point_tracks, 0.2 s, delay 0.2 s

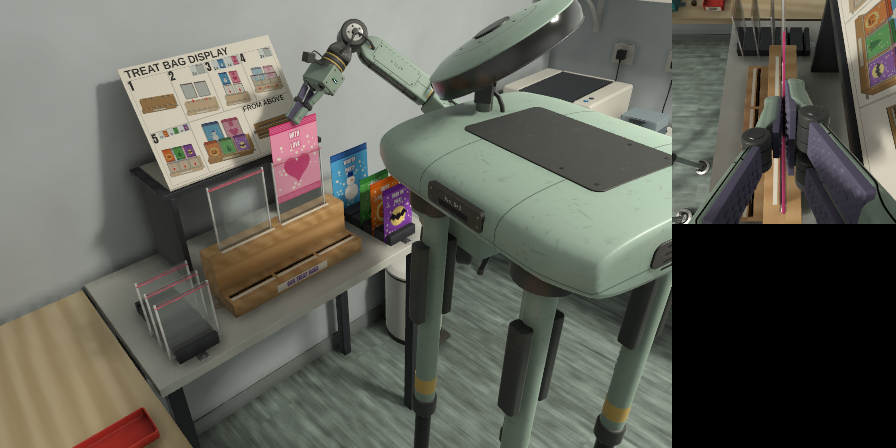R -97 -263 1312, -56 83 -6, -64 -38 67, 1. Base. Camera 862, -6 -85 -53
0: (322.7, 76.4, 1.319)
1: (298.0, 117.1, 1.305)
2: (293.0, 115.0, 1.319)
base: (0.000, 0.000, 0.000)

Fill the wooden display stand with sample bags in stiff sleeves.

0: (324.3, 100.4, 1.351)
1: (300.4, 140.5, 1.338)
2: (295.6, 138.3, 1.351)
